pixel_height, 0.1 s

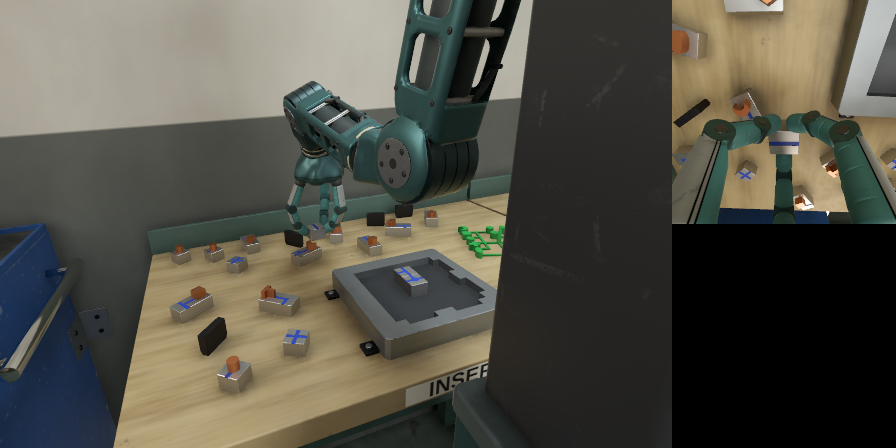R -39 268 703, 0 100 1, -12 1 -99, 24, tips 0 -12 150, 10 6 151, -33 19 152. Base. Camera 366, -2 36 93, 100 5 0

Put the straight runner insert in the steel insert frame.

R320214111499543500485t500505498i490496495m515490495 B500500500
